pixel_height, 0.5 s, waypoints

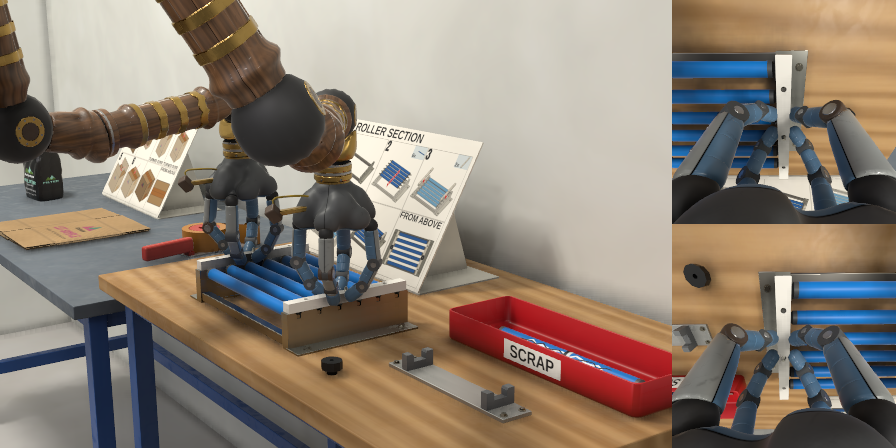R -10 503 1684, 1 100 1, 23 -2 97, 26, tips 0 -24 178, 22 0 177, 1 22 177, -22 -1 178. L -179 506 1948, 1 100 0, -97 1 22, 26, tips 0 22 177, 23 -1 177, 0 -23 177, -22 0 177. Base. Camera 582, -1 23 97, 100 2 0

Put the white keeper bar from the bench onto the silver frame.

R336283091500499500507t500496500i504500500m500504500r496500500 L243246087500499500507t500504500i503500500m500497500r496500500 B500500500
